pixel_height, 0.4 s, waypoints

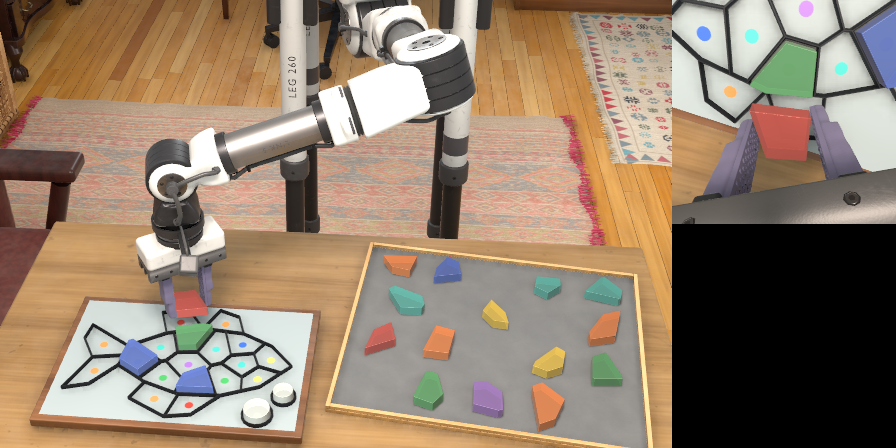R -210 886 1004, 0 100 0, -87 0 -49, 42. Base. Camera 946, 0 60 80, 100 0 0

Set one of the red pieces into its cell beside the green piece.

R178304057500495500490
